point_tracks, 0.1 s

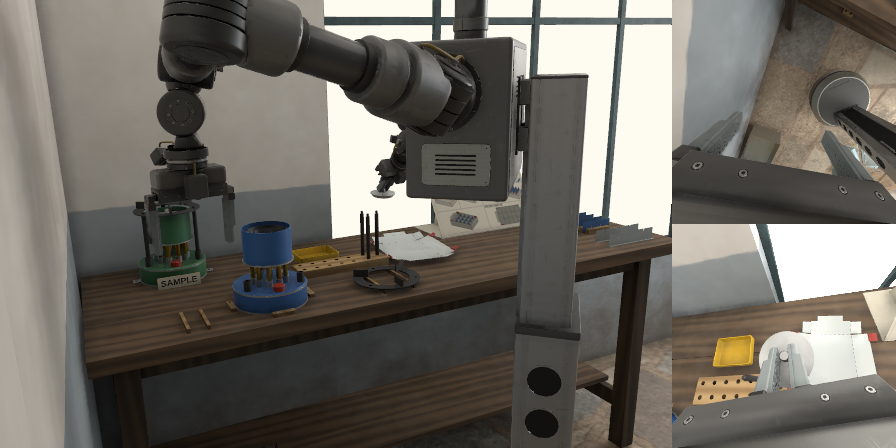R 147 -114 1845, -34 54 77, 86 -16 49, 12. L -232 27 969, 3 97 25, 85 -16 51, 110. Base. Camera 582, -3 -97 -25
0: (398.4, 162.4, 1.752)
1: (377.9, 187.0, 1.837)
2: (386.5, 185.6, 1.852)
10: (186.8, 167.1, 0.939)
11: (230.8, 233.2, 1.001)
12: (153.8, 246.8, 0.936)
base: (0.000, 0.000, 0.000)

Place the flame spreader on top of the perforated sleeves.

0: (398.3, 162.3, 1.752)
1: (379.5, 186.6, 1.839)
2: (384.7, 185.8, 1.849)
10: (186.5, 167.3, 0.939)
11: (230.5, 233.4, 1.002)
12: (153.5, 247.0, 0.936)
